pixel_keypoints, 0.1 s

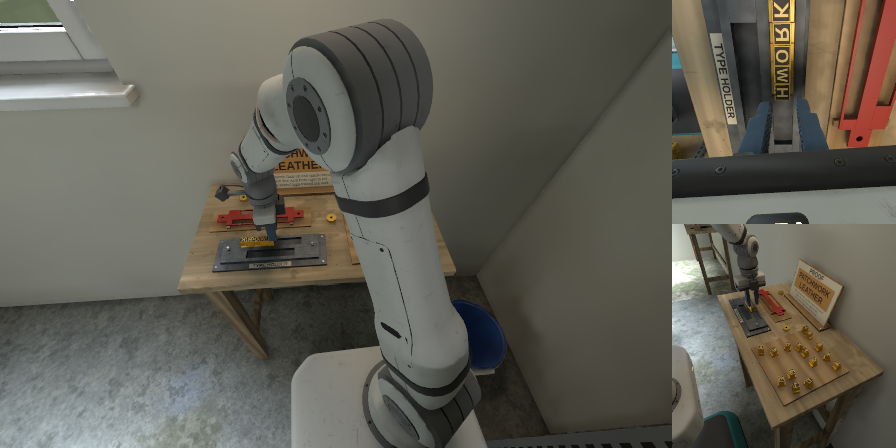R -168 20 715, 0 64 76, -16 -76 64, 24. Camera 1419, 0 -65 -76

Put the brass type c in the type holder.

R442454496452512498447495494
